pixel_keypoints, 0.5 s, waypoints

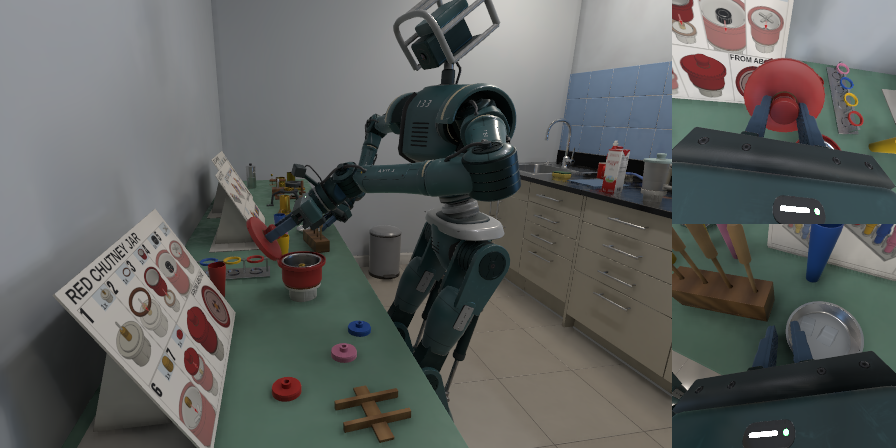R -60 9 1545, -70 66 -28, -64 -39 66, 20. L -140 20 887, -82 56 13, -3 -27 96, 36. Base. Camera 463, 0 -96 -27

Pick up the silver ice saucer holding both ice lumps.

R504476505 L480467500438508493435516508 B500500500
